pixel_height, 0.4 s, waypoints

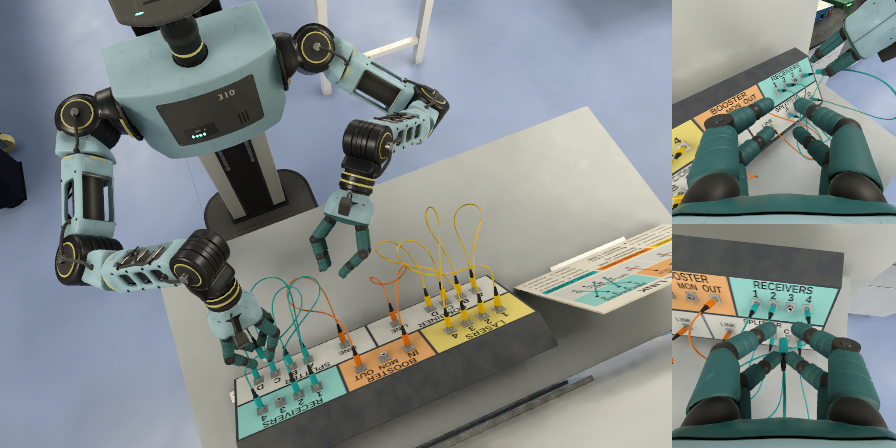R -161 822 112, 26 84 -48, -88 -1 -48, 14, tips 19 -15 131, 19 15 131, -19 9 129, -19 -10 129. L -23 774 252, -26 50 -83, -95 0 30, 20, tips 19 18 131, 19 -18 131, -19 -18 131, -19 18 131. Base. Camera 1075, -3 92 39, 100 3 0

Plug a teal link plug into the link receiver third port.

R270379195510514504500t500500499i500499500m500491496r500512495 L335264301500500500500i500500500m500500501r500500500 B500500500
